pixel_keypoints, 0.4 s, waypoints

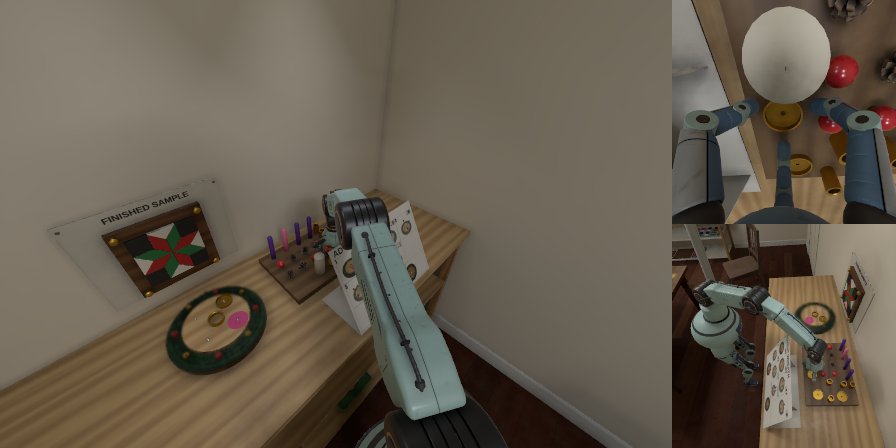R -8 132 1027, -1 80 61, -17 -60 78, 65, tips 0 -41 147, 35 21 147, -35 20 146. Base. Camera 782, 0 -80 -60

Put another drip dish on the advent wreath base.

R498518514500565508496540517t500500500i500500500m500500500 B500500500
